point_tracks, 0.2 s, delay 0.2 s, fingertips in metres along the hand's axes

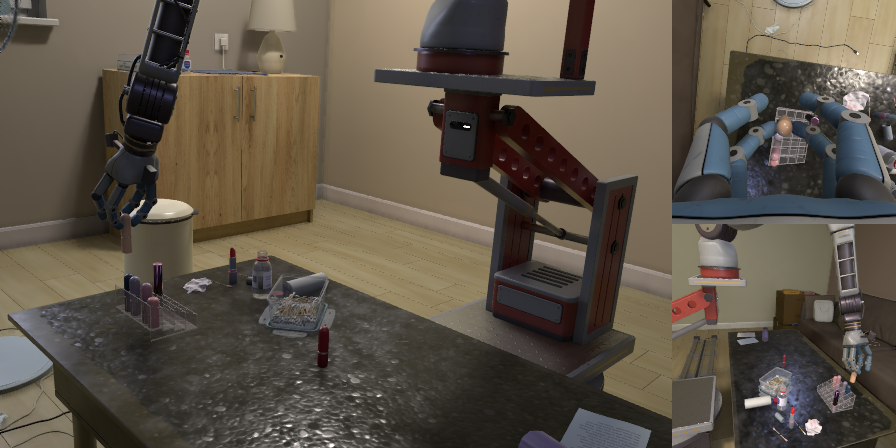R -411 -15 1245, -37 81 46, 60 -18 78, 33, tips 18 -25 147, 18 25 146, -18 15 145, -18 -15 145. Base. Camera 938, 5 -97 -26
0: (134.2, 161.6, 1.189)
1: (108.0, 217.3, 1.224)
2: (131.9, 212.6, 1.266)
3 thumb: (0.018, -0.025, 0.147)
4 index: (0.018, 0.025, 0.146)
5 middle: (-0.018, 0.015, 0.145)
6 ring: (-0.018, -0.015, 0.145)
base: (0.000, 0.000, 0.000)

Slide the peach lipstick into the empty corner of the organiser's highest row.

0: (133.7, 164.2, 1.189)
1: (107.1, 219.6, 1.224)
2: (131.2, 214.8, 1.266)
3 thumb: (0.018, -0.025, 0.146)
5 middle: (-0.018, 0.004, 0.142)
6 ring: (-0.018, -0.004, 0.142)
base: (0.000, 0.002, 0.000)
